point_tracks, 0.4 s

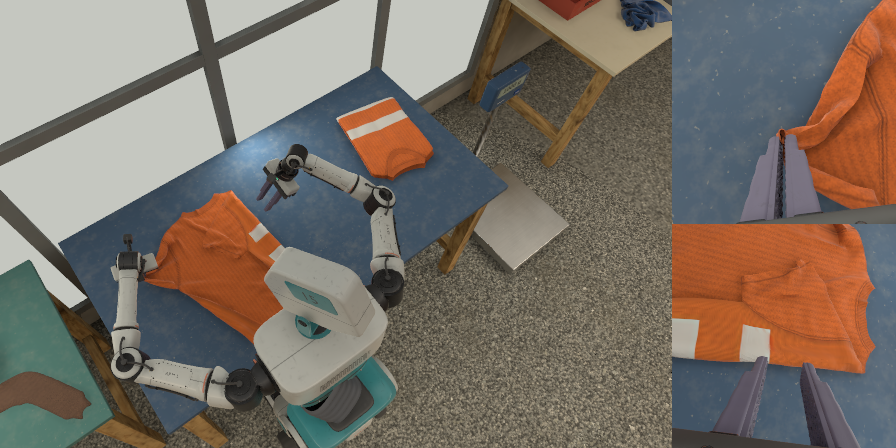R -249 -75 1801, -49 53 70, -59 -79 18, 36. L -659 168 1752, -23 22 95, 90 -33 29, 4. Base. Camera 1684, 3 -49 -87
0: (277.6, 181.3, 1.718)
1: (267.9, 207.8, 1.796)
2: (258.8, 195.2, 1.806)
10: (135.0, 267.8, 1.639)
11: (143.5, 271.5, 1.756)
12: (136.2, 274.1, 1.749)
base: (0.000, 0.000, 0.000)

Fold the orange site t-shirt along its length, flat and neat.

10: (136.0, 270.3, 1.657)
11: (143.0, 274.9, 1.773)
12: (135.6, 278.6, 1.764)
